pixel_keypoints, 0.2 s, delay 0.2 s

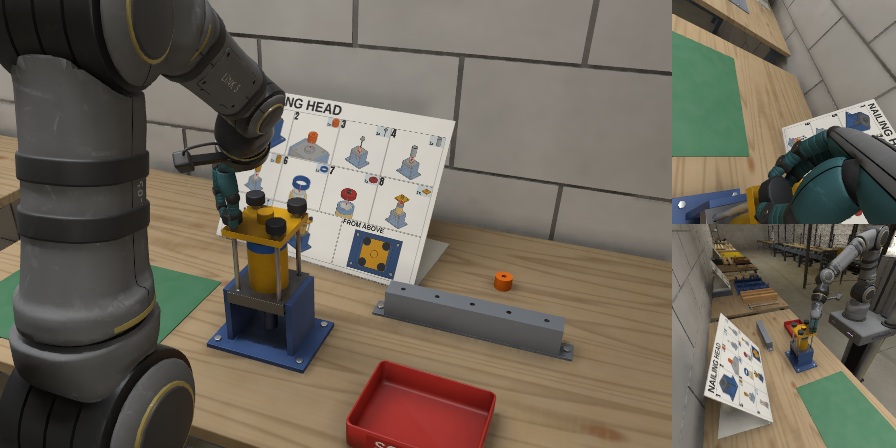R -141 -11 837, 1 88 47, -35 -44 83, 20, tips 14 23 104, 21 56 105, 5 56 106. Base. Camera 605, 0 -88 -47

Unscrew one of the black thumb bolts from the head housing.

R388359500404487518387483485t500516495i499493498m500491497 B500500500
